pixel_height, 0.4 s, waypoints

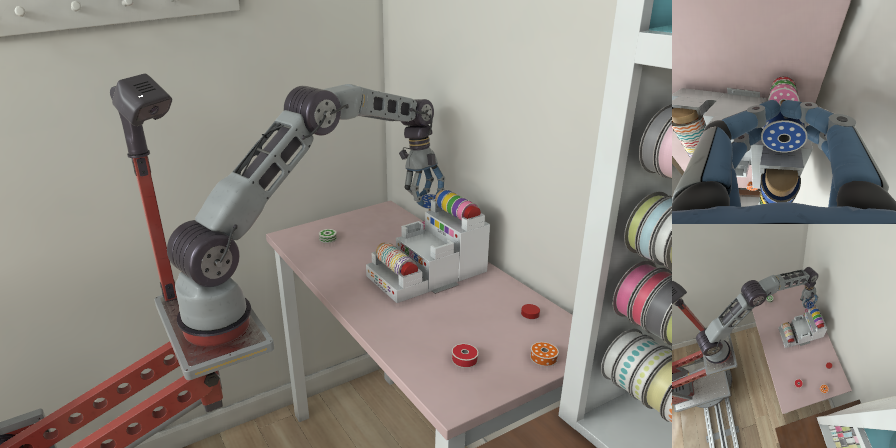R 223 692 1575, 9 99 -12, 81 0 59, 0, tips 18 -11 141, 18 4 139, -18 32 146, -18 -33 146. Base. Camera 856, -3 44 90, 100 6 0

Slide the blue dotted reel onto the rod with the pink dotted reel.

R424198157500500500501t500501499i500500500m500472491r500528492
